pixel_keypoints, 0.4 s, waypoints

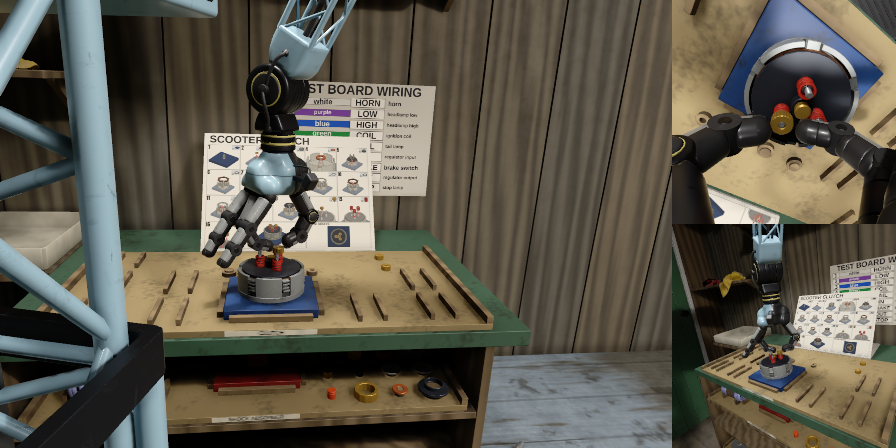R -107 42 901, -4 96 28, -78 14 -61, 20, tips 0 -23 158, 30 119 162, 0 20 160, -30 117 163. Camera 405, 4 -96 -28

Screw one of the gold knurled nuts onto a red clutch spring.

R441431497448523506434534490t500500500i500504496m500500500r500505496
